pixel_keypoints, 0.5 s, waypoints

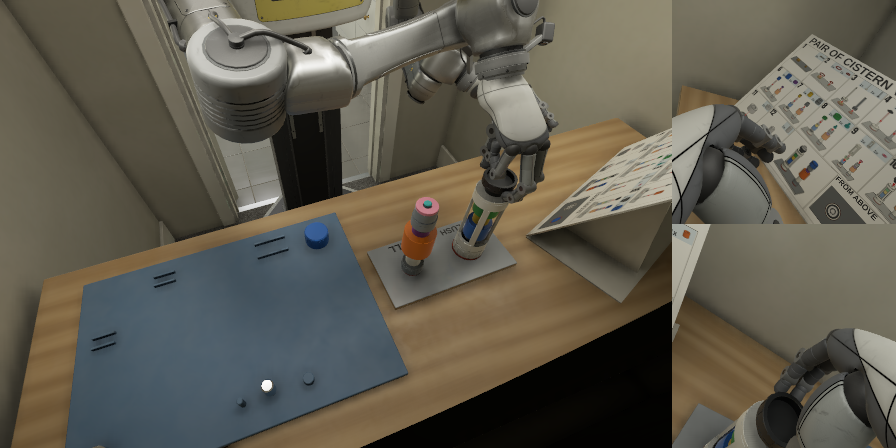R 258 -76 544, 3 62 79, 25 76 -60, 55, tips 13 16 134, 26 87 136, 7 87 135, -11 45 67. L 392 -199 728, 25 95 -17, -96 23 -13, 104, tips 9 10 133, 25 -112 135, 6 -113 135, -11 -113 131. Base. Camera 600, -3 -61 -79

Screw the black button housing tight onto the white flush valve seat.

R693328500640415483685440520t500500500i500500500m500498500r500498504 L666282500i500500500m500500500 B500500500
